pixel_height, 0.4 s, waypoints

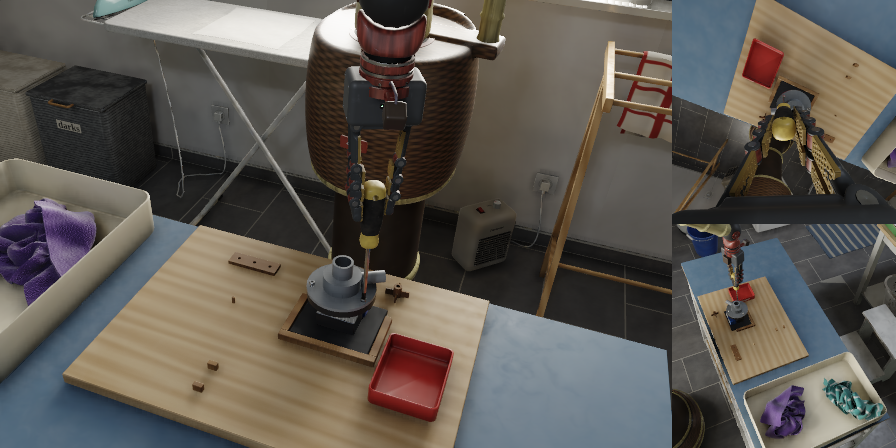R 70 477 716, -1 100 1, -99 -1 -12, 31. Camera 759, 2 59 81, 100 -4 0

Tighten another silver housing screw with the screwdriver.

R371194288499495500469
